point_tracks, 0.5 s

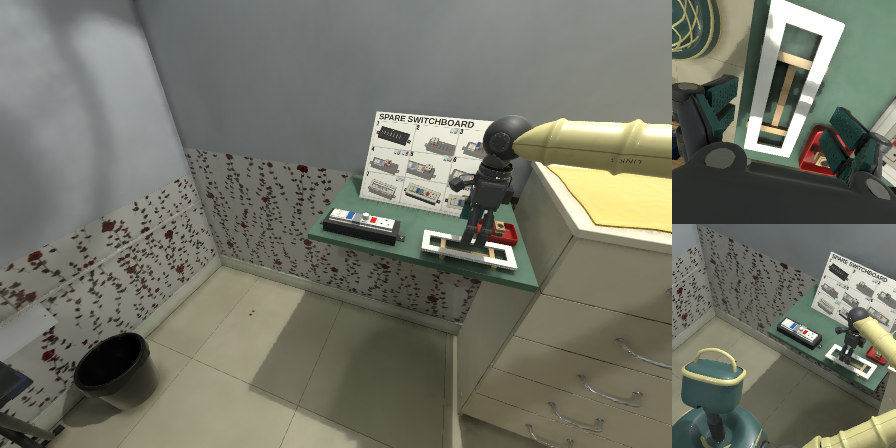R 339 16 662, -2 81 58, 35 -54 77, 104. Camera 464, 0 -82 -57
0: (486.9, 186.8, 0.592)
1: (471.0, 244.3, 0.614)
2: (469.0, 216.6, 0.709)

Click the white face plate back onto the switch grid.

0: (483.4, 194.2, 0.604)
1: (468.3, 250.4, 0.626)
2: (466.4, 222.3, 0.721)
